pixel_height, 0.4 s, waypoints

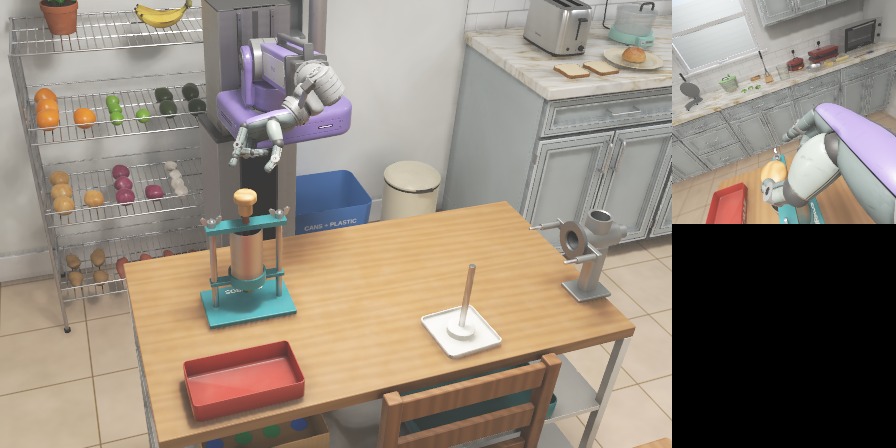R -136 700 1264, -14 60 -79, -98 0 18, 34, tips 15 12 122, 15 84 123, 7 37 87, -9 32 78, -18 32 70. Base. Camera 1039, 3 55 83, 100 -5 0

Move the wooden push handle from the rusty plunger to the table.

R243197277501501499501t500500500i500500500m500499500r500500499l500500501 B500500500
